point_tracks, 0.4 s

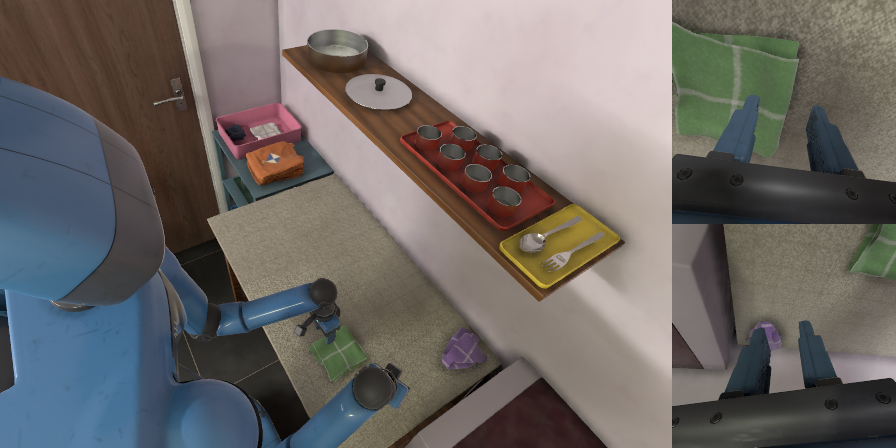R 137 388 938, 30 33 89, -79 -44 43, 30. L -33 331 1177, 0 67 74, -55 -62 56, 47. Base. Camera 1147, 7 -66 -75
0: (382.0, 384.5, 0.831)
1: (400.4, 389.0, 0.927)
2: (383.0, 376.3, 0.949)
10: (323.2, 311.8, 1.088)
11: (318.4, 323.1, 1.196)
12: (330.1, 340.3, 1.158)
base: (0.000, 0.000, 0.000)

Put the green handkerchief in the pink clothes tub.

0: (382.1, 384.4, 0.831)
1: (400.4, 388.9, 0.928)
2: (382.9, 376.2, 0.949)
10: (325.4, 316.1, 1.109)
11: (319.2, 328.6, 1.213)
12: (329.5, 343.9, 1.179)
